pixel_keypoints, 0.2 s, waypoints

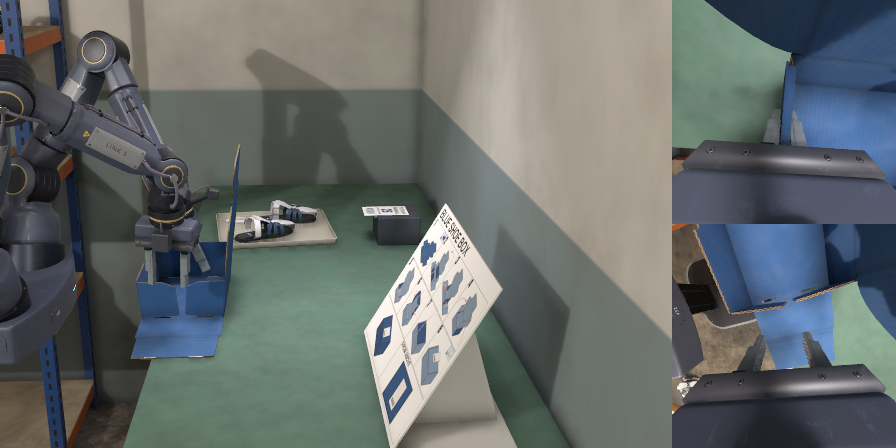R -325 106 1637, -6 92 39, 99 9 -8, 53. L -300 93 1933, 38 87 31, 6 31 -95, 9. Base. Camera 1517, 0 -95 -31

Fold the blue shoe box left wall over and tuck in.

R322526466308594483338612474 L348499503369570505371565501 B500500500
